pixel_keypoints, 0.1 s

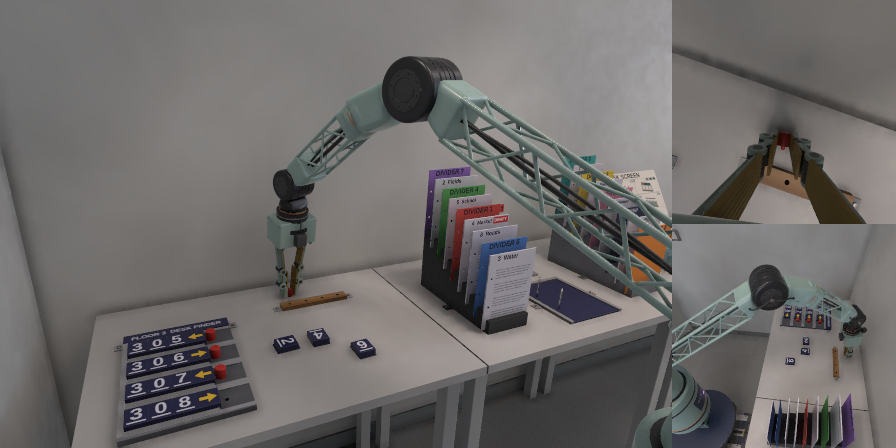R -142 193 1359, -8 90 43, 83 -18 53, 22. Base. Camera 639, 0 -95 -31

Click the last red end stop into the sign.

R454540499449593503455591495
